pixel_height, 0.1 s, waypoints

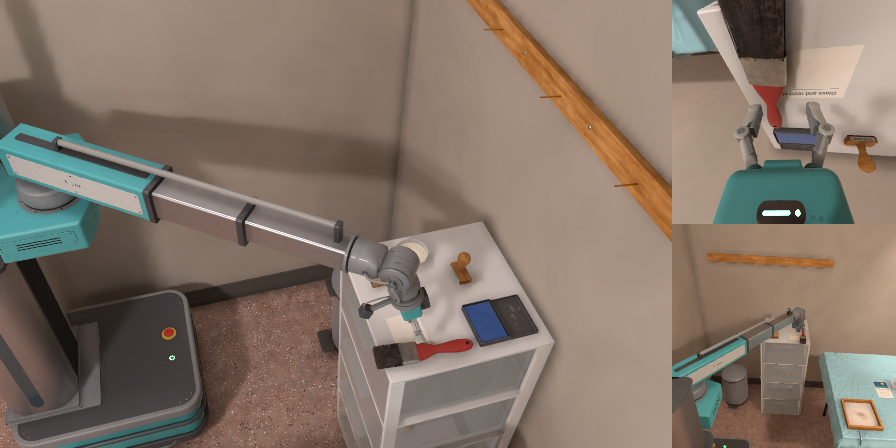R 182 1182 811, 25 97 -7, -20 12 97, 49. Camera 1455, 1 73 69, 100 -1 0

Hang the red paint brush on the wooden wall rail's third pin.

R441332276514500492500
